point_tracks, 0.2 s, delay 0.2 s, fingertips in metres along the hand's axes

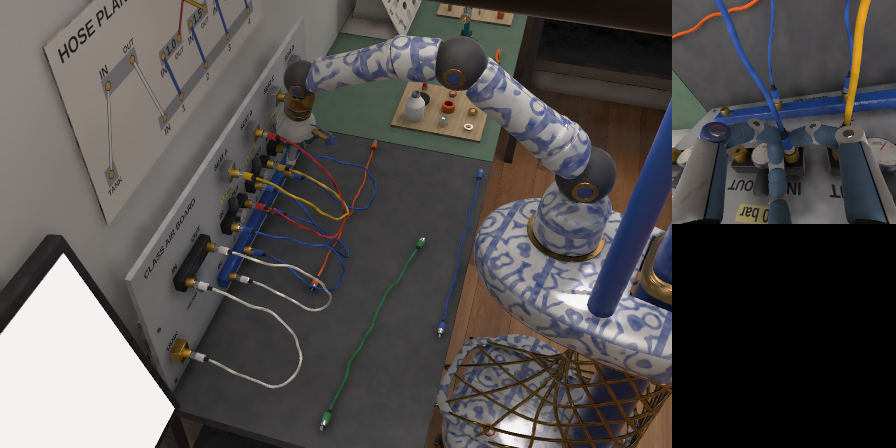R -101 -165 1614, -13 50 86, -87 36 -34, 8, tips 0 -12 130, 8 10 131, -9 -5 129. Base. Camera 2029, -1 -69 -72
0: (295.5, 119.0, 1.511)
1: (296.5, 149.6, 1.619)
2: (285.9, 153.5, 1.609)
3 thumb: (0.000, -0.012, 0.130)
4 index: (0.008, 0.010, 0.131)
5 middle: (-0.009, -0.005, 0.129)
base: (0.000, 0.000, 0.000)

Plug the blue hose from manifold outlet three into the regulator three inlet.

0: (292.1, 119.3, 1.513)
1: (291.9, 150.4, 1.619)
2: (284.2, 153.2, 1.613)
3 thumb: (0.000, 0.001, 0.121)
4 index: (-0.010, -0.005, 0.113)
5 middle: (0.010, -0.005, 0.115)
